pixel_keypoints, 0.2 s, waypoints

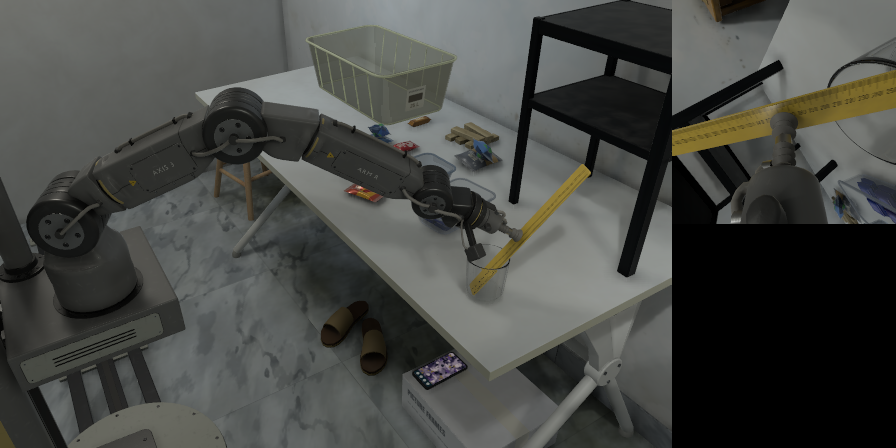R 337 22 1079, 87 39 31, -50 69 52, 40. Base. Camera 762, -5 -83 -55

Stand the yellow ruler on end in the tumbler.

R625475498687497498666530498 B500500500
